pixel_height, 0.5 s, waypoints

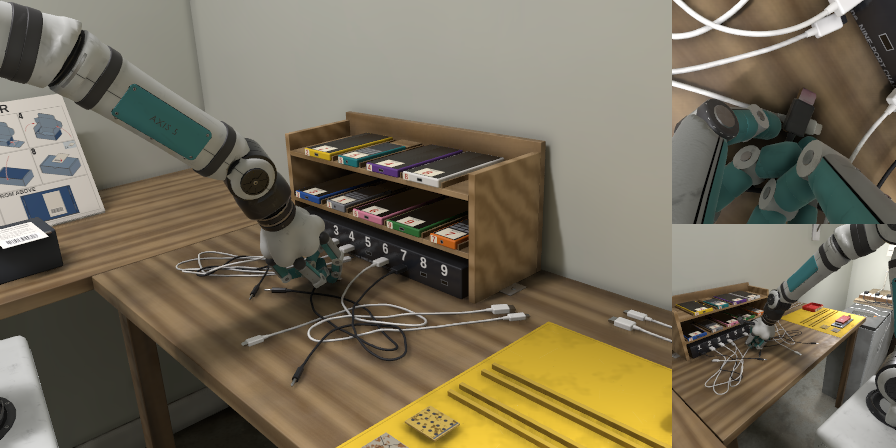R -59 447 979, 33 86 40, 65 10 -75, 17, tips 0 -18 145, -21 7 90, 11 15 147, 13 3 115, 9 -8 116. Base. Camera 459, -2 34 94, 100 7 0

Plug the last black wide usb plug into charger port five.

R319276012500500500493t500506501i501500503m497497500r499496496l502504496 B500500500
